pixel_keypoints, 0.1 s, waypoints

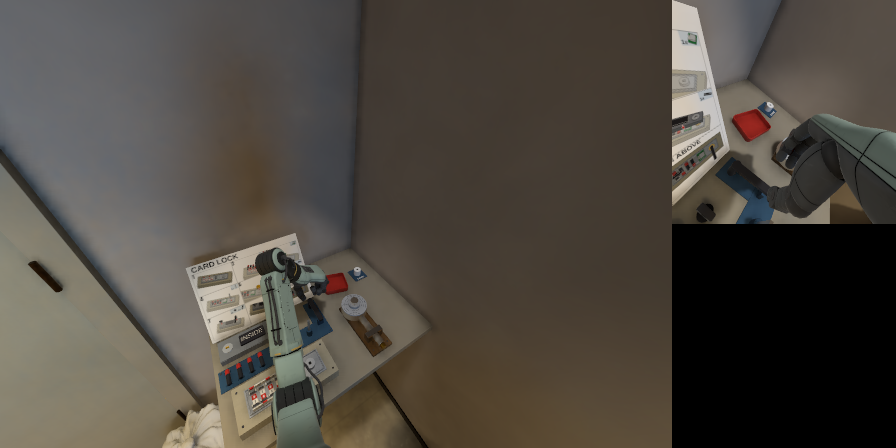R -92 255 827, -1 84 54, 82 -31 49, 39, tips 20 25 148, 31 83 149, 8 83 149, -13 48 79. Base. Camera 1711, 0 -84 -54

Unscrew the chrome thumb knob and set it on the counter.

R489565526486603533495597515t500510498i499497499m500497499r500500499 B501500500
